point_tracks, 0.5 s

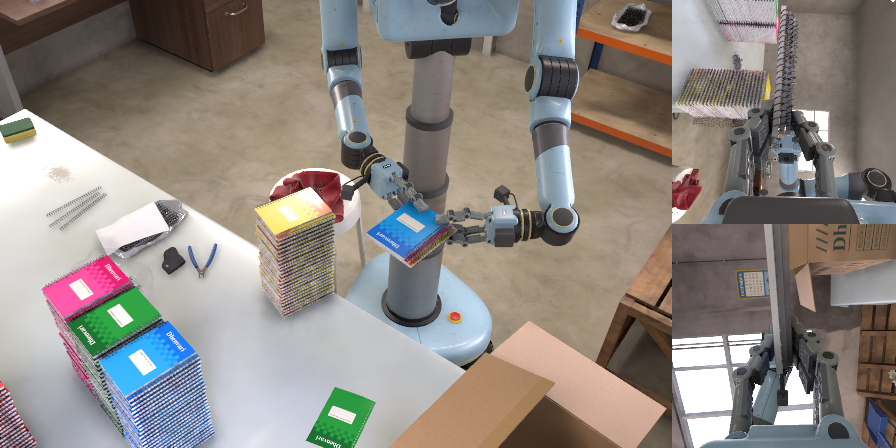R 171 -22 1418, 55 61 -58, -2 70 72, 16. L 204 2 1394, -100 0 7, -5 -74 -68, 17. Camera 2036, -1 -73 -68
0: (385.2, 177.9, 1.487)
1: (421.5, 205.6, 1.405)
2: (419.5, 218.5, 1.431)
10: (500.7, 224.1, 1.385)
11: (439.3, 217.3, 1.381)
12: (438.3, 231.1, 1.406)

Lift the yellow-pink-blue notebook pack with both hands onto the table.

0: (384.2, 197.3, 1.524)
1: (419.1, 228.1, 1.447)
2: (418.1, 234.8, 1.461)
10: (496.7, 244.3, 1.424)
11: (436.7, 240.4, 1.425)
12: (436.2, 247.6, 1.439)
